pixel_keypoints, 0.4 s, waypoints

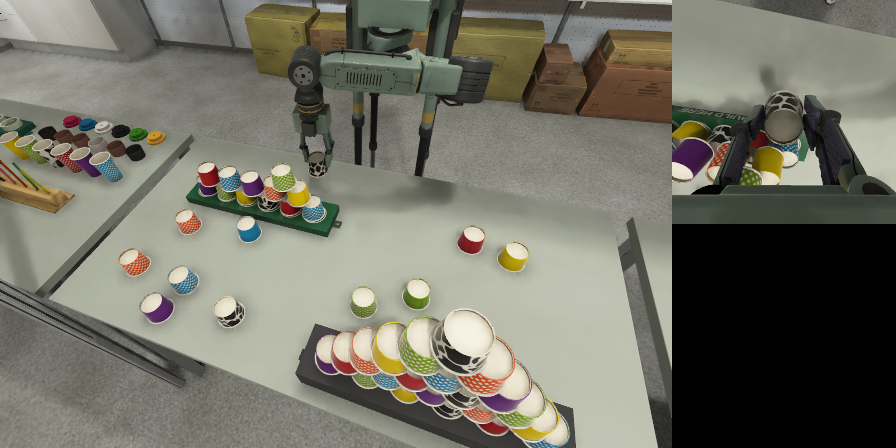R -50 -187 887, 6 61 79, 98 10 -16, 50. Base. Camera 1517, -7 -62 -78

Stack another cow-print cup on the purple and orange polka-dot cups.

R455332480455385491471397474 B500500500
